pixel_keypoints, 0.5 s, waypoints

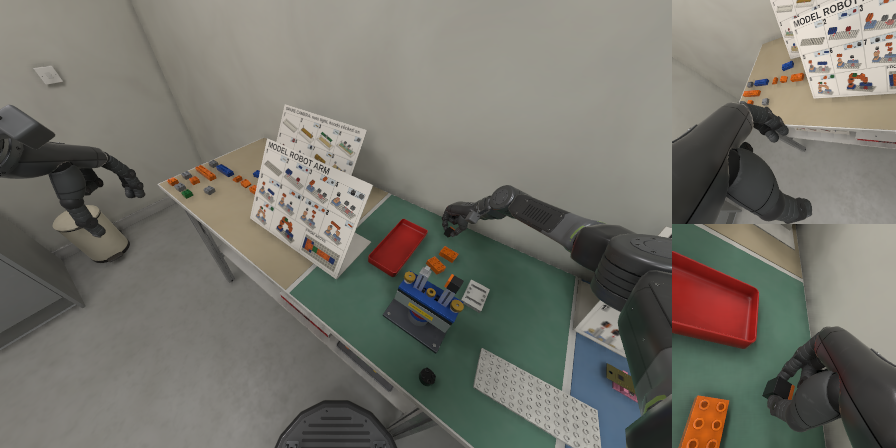R 382 21 803, 0 70 71, -46 -63 63, 6, tips 15 31 124, 16 60 125, 7 43 67, -10 40 60, -21 39 54. L -358 -26 389, 0 71 71, 0 71 -71, 76, tips 15 -1 124, 24 -92 125, 6 -92 125, -10 -40 66, -22 -39 59. Base. Head 0 45. Camera 1472, 0 -71 -71

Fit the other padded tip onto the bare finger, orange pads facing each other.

R612455395601503410597499403t502517495i503484494m500501496r499502496l500501498 L219369497258509493299448502t500501500i500499500m500500500r500500499l500500500 B500500500 E500500
